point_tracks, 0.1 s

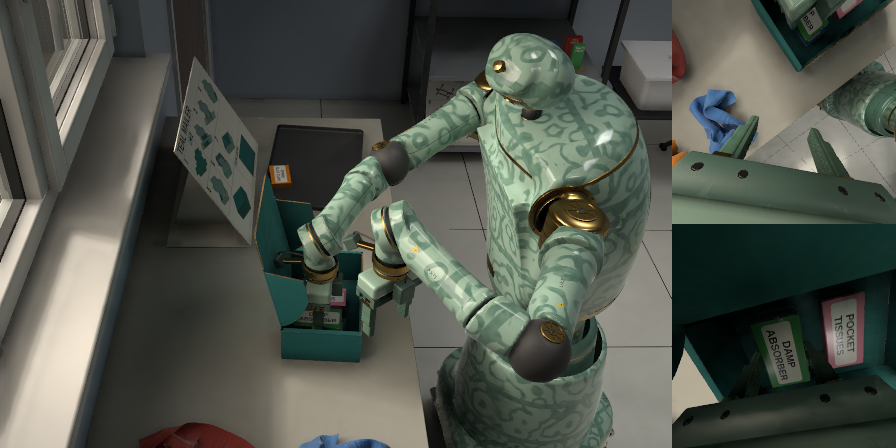R -34 189 1629, -3 77 64, 5 -63 77, 54. L 88 167 1420, -4 77 63, 79 -37 50, 69. Base. Camera 1941, 4 -77 -63
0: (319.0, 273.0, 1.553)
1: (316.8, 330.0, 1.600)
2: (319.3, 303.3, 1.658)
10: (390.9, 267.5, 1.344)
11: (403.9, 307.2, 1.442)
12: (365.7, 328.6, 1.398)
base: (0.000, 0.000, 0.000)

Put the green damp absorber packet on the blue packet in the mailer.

0: (318.5, 277.1, 1.561)
1: (316.2, 336.3, 1.603)
2: (319.1, 304.5, 1.671)
10: (391.0, 267.3, 1.344)
11: (404.0, 307.0, 1.442)
12: (365.8, 328.4, 1.398)
